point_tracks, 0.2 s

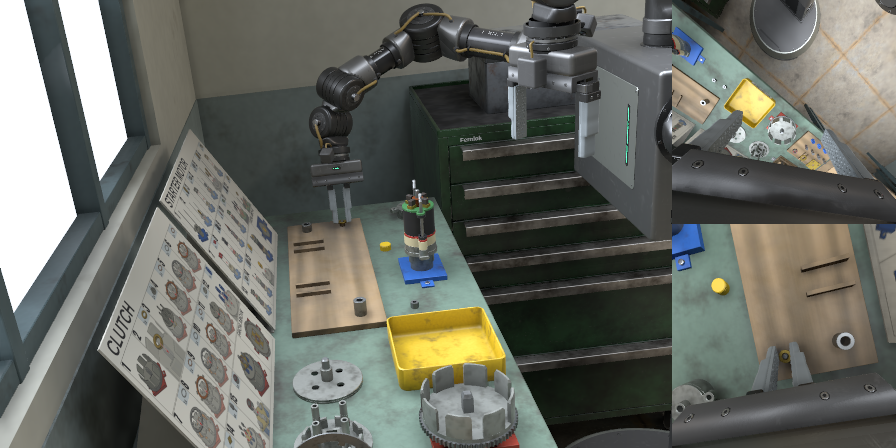R 13 -14 1732, 12 99 1, -99 12 -3, 17. L 286 -114 1051, 10 92 39, 52 28 -80, 110. Base. Camera 1490, -10 -92 -39
0: (334.5, 161.9, 1.730)
1: (349.3, 215.4, 1.732)
2: (332.5, 217.4, 1.731)
10: (550.7, 46.1, 1.005)
11: (588.7, 146.8, 0.999)
12: (515.7, 127.7, 1.103)
base: (0.000, 0.000, 0.000)

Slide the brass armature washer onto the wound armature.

0: (334.3, 154.0, 1.720)
1: (345.0, 208.5, 1.722)
2: (335.8, 209.5, 1.721)
10: (550.8, 46.1, 1.004)
11: (588.7, 146.9, 0.999)
12: (515.8, 127.8, 1.103)
